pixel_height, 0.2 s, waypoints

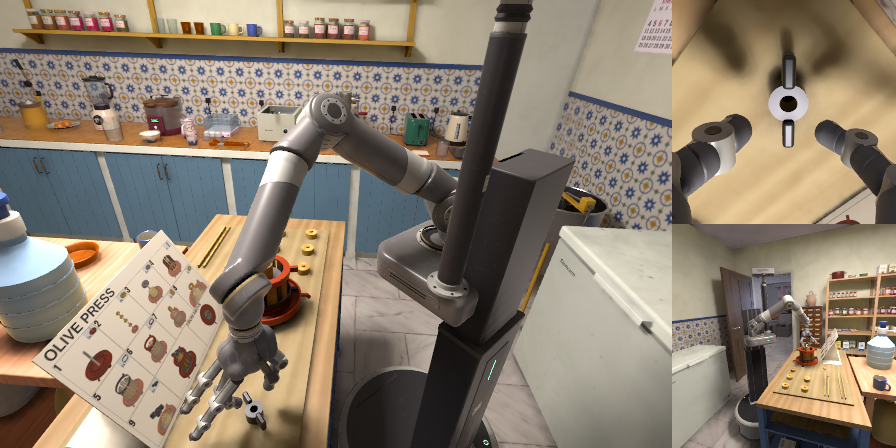R -157 669 455, -2 100 -1, -80 -2 -59, 48, tips 0 -37 176, 30 125 157, 0 34 178, -30 125 157. Base. Camera 758, 1 49 87, 100 -3 0

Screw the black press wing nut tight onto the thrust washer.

R251396081499499501501t500500500i500500500m500500500r500500500 B500500500
